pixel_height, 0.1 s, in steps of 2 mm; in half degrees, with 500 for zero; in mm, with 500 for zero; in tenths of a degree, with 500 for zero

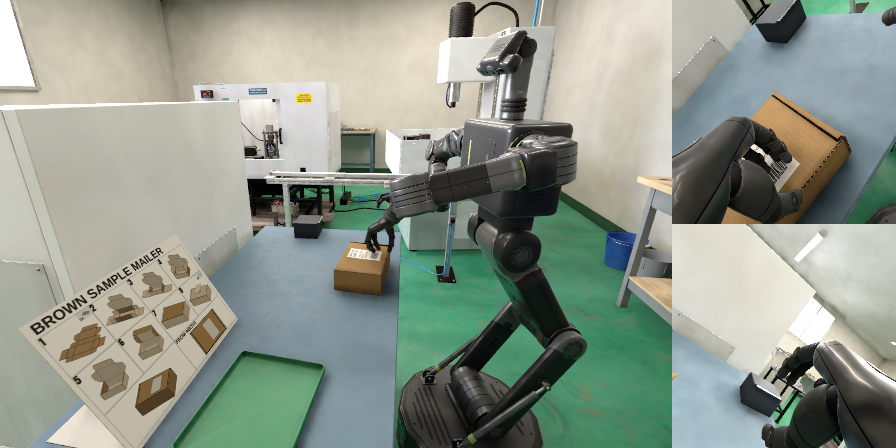R 189 441 1345, -71 67 19, -65 -74 18, 54, tips 14 13 124, 23 81 125, 7 81 125, -10 40 66, -22 39 59. L 158 511 1136, 13 99 1, 81 -9 -58, 37, tips 15 -24 124, 21 -70 125, 5 -82 129, -13 -70 121, -28 -72 109. Base. Camera 1409, -1 34 94, 100 2 0

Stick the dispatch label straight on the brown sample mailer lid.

R384210484500500500504t501498500i500502500m500502500r500500500l500500500 L384253444498500495495t501500500i500500500m500512500r500500500l500499500 B500500500
